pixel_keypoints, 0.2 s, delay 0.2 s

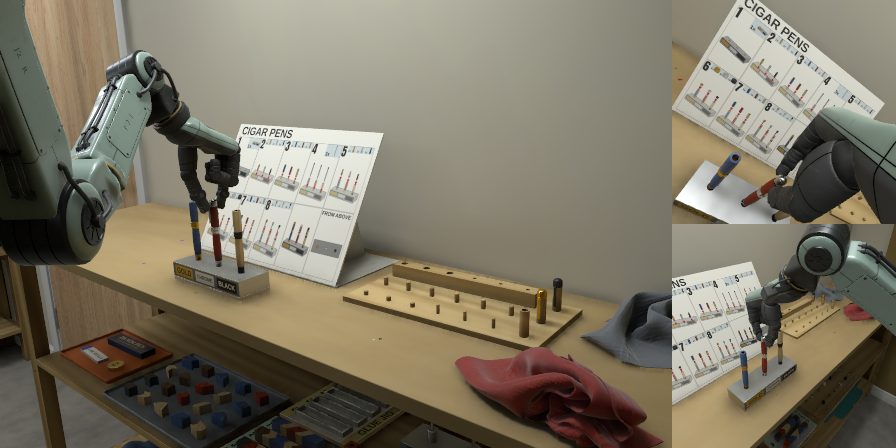R -224 -42 1174, 6 96 28, 74 -23 63, 5, tips 19 39 149, 21 72 151, 8 54 76, -13 51 68. Camera 414, -4 -97 -26

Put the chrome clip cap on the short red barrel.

R369366500370467499384462502t500497500i499503500m500500500r500500500
